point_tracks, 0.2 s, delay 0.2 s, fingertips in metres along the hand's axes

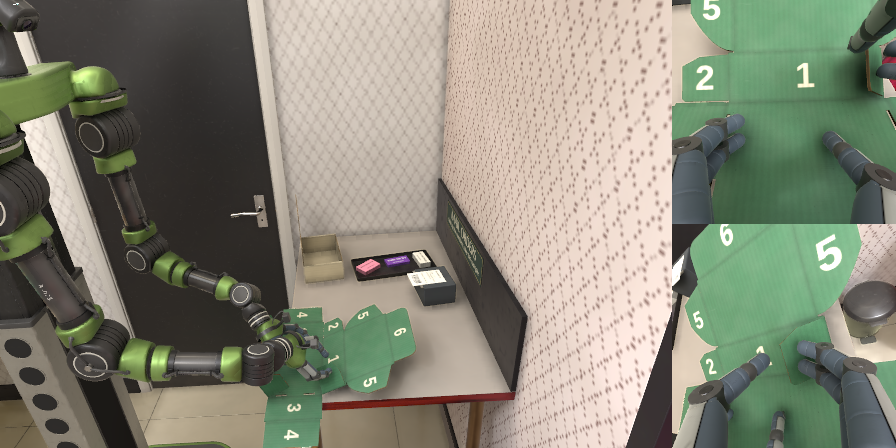R -32 372 1198, 66 47 59, 1 77 -63, 30, tips 0 -24 146, 12 23 147, -12 23 147. L -99 375 1306, 76 58 30, -7 53 -85, 85, tips 0 52 146, 12 -50 147, -12 -50 147. Base. Camera 1797, -6 -89 -45
0: (290.9, 347.9, 1.128)
1: (323.0, 352.7, 1.214)
2: (322.9, 370.7, 1.182)
3 thumb: (0.000, -0.024, 0.146)
4 index: (0.012, 0.023, 0.147)
5 middle: (-0.012, 0.023, 0.147)
10: (268.3, 330.4, 1.270)
11: (298.8, 365.4, 1.262)
12: (303.5, 337.7, 1.351)
13 thumb: (0.000, 0.052, 0.146)
14 index: (0.012, -0.050, 0.147)
15 middle: (-0.012, -0.050, 0.147)
base: (0.000, 0.000, 0.000)

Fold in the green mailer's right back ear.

0: (296.4, 351.1, 1.151)
1: (327.2, 353.4, 1.240)
2: (327.8, 371.0, 1.211)
5 middle: (-0.012, 0.021, 0.146)
10: (269.2, 333.6, 1.272)
11: (299.5, 368.8, 1.267)
12: (304.0, 339.2, 1.357)
13 thumb: (0.000, 0.055, 0.146)
14 index: (0.012, -0.051, 0.147)
15 middle: (-0.012, -0.051, 0.147)
